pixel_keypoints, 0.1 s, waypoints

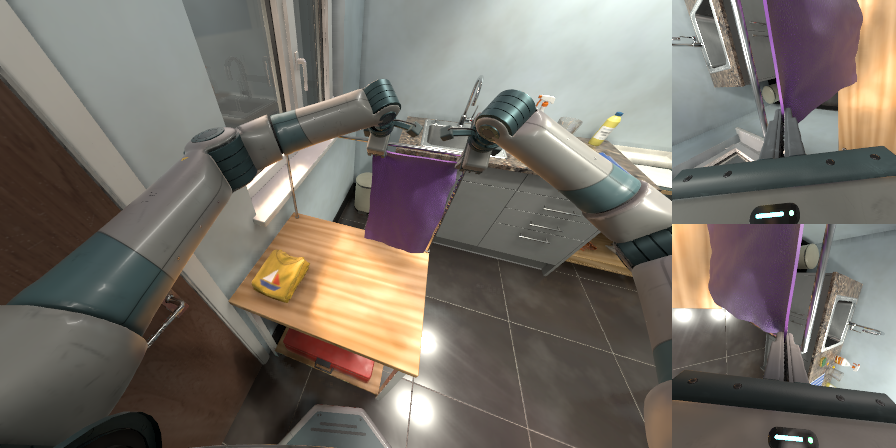R 372 -179 667, 23 8 97, 26 -97 1, 3. L 153 -236 725, 23 7 97, -26 97 -1, 3. Base. Head 4 45. Camera 1628, 0 -70 -71

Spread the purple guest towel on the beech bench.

R638385500622413500624406500 L544365500545393500546387500 B500500499 E500504
